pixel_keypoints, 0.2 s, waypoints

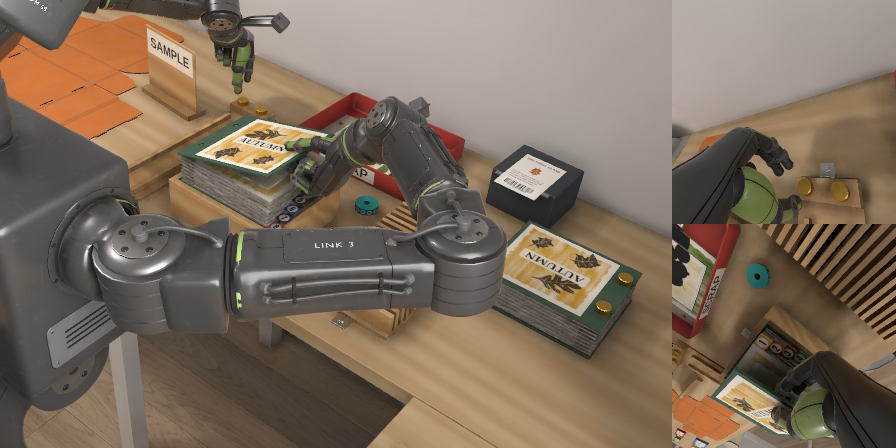R -65 -109 1266, -79 -32 52, 1 84 54, 0, tips 15 40 124, 24 53 125, 6 54 124, -10 43 56, -22 41 51. L -182 -274 1595, -7 78 62, -11 61 -78, 30, tips 15 -25 125, 23 -69 126, 6 -69 125, -10 -40 66, -22 -39 59. Base. Camera 1632, 7 -78 -62

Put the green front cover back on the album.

R520412496456382500457399499t500499500i500501500m500501500r500500500l500500500 L405211503402307503408284505t500500500i500500500m500500500r500500500l500500499 B500500500
